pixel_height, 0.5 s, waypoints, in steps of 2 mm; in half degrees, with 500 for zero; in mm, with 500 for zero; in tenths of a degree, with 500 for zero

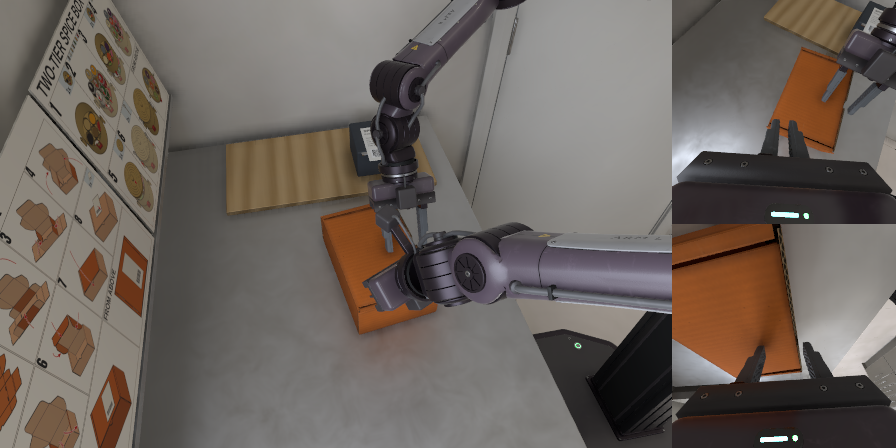R 94 705 567, 9 86 -50, 98 0 19, 53. L 38 629 431, -34 80 50, 83 0 56, 12. Base. Camera 1653, -4 75 66, 100 5 0

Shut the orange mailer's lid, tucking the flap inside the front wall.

R407219493504509500497 L379279512 B500500500
